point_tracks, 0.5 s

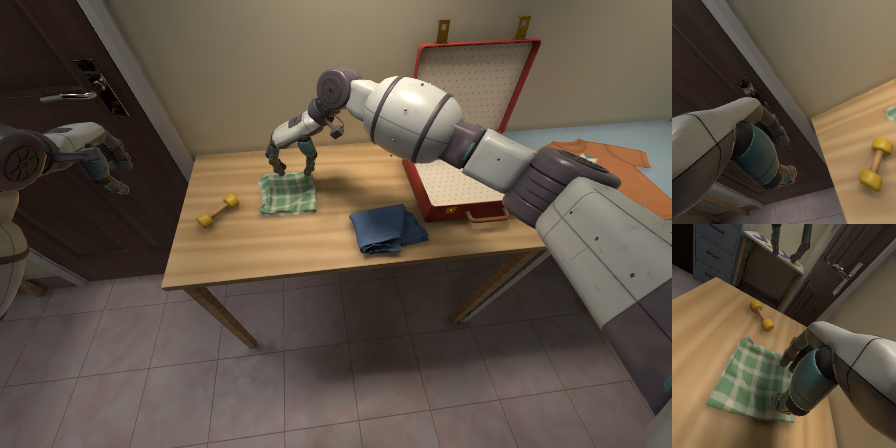R -116 -151 760, -5 59 81, -100 -8 0, 50, tips 21 22 153, 30 92 154, 6 92 155. L -460 -104 588, -6 42 91, 28 88 -39, 41, tips 22 -27 153, 29 -88 155, 6 -88 155. Base. Head -6 54. Camera 599, 0 -59 -81
0: (289.1, 130.9, 0.664)
1: (305.5, 169.2, 0.761)
2: (280.3, 167.3, 0.760)
3: (0.021, 0.022, 0.153)
4: (0.030, 0.092, 0.154)
5: (0.006, 0.092, 0.155)
10: (74.5, 134.1, 0.479)
11: (119.0, 185.8, 0.576)
12: (119.7, 162.7, 0.600)
13: (0.022, -0.027, 0.153)
14: (0.029, -0.088, 0.155)
15: (0.006, -0.088, 0.155)
base: (0.000, 0.000, 0.000)
head: (-0.104, 0.942)

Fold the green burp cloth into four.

0: (298.7, 132.2, 0.660)
1: (313.6, 170.0, 0.758)
2: (289.6, 169.6, 0.755)
3: (0.022, 0.025, 0.153)
4: (0.030, 0.091, 0.154)
5: (0.006, 0.091, 0.155)
10: (74.6, 134.4, 0.480)
11: (119.1, 186.1, 0.577)
12: (119.8, 162.9, 0.600)
14: (0.030, -0.089, 0.155)
